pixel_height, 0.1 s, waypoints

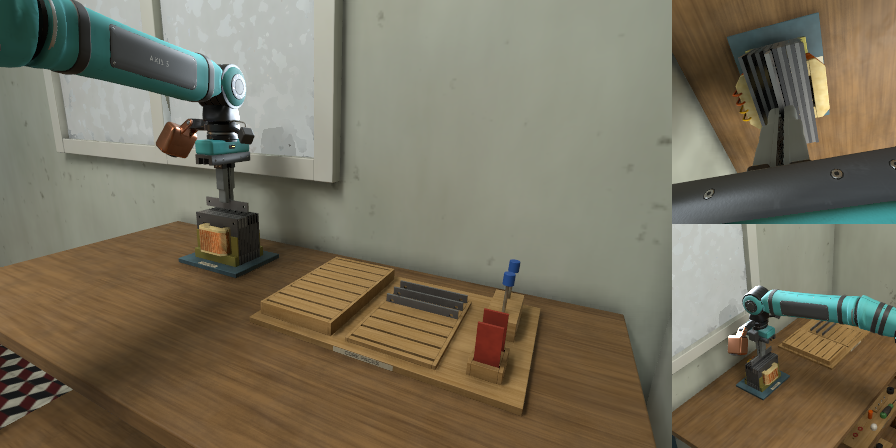R -233 176 842, 0 100 0, -50 0 -87, 3. Camera 324, 0 27 96, 100 -1 0

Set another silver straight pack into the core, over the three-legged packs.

R225195149500501500497
